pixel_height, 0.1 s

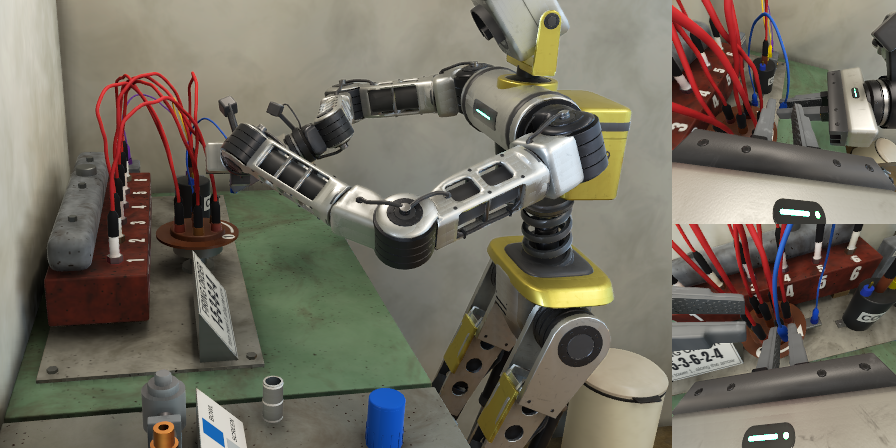R -166 443 1370, -85 53 -8, -12 -5 99, 12. L -166 396 1328, -20 40 89, 98 1 22, 23. Base. Camera 608, 2 35 94, 100 -4 0

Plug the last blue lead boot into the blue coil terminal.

R235181166498505499488 L234169208501500500500 B500500500
